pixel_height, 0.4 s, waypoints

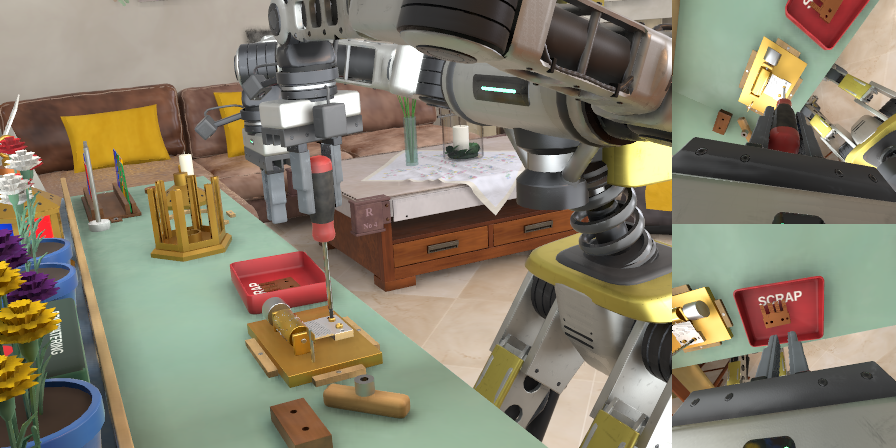R -109 270 1056, 0 100 0, -37 0 93, 13. L -37 211 869, 1 100 -1, 79 0 62, 29. Base. Camera 388, -2 27 96, 100 9 0

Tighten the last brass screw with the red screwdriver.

R275212117 L318203172501586500490 B500500500
